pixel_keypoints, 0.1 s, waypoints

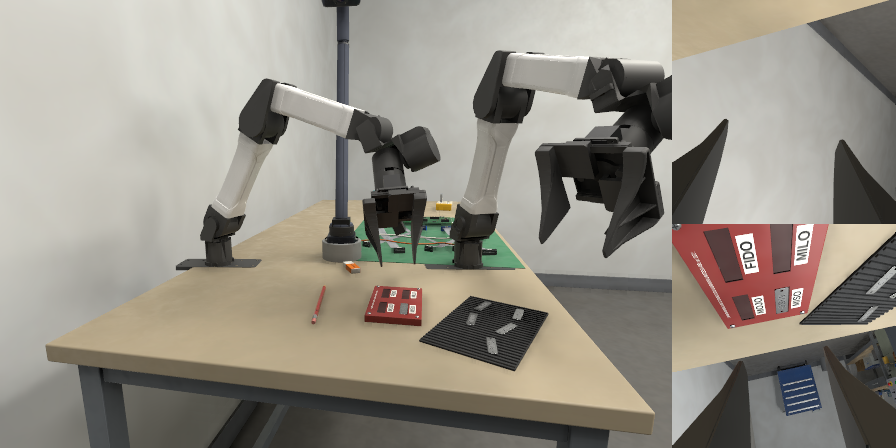R 107 60 684, 3 84 -54, 99 -8 -8, 54. L 296 21 485, -71 63 -30, 50 17 -85, 75. Camera 1096, -2 -98 -19

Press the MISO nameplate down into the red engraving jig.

R544450532527532529579525540 L785437498776537504703513497
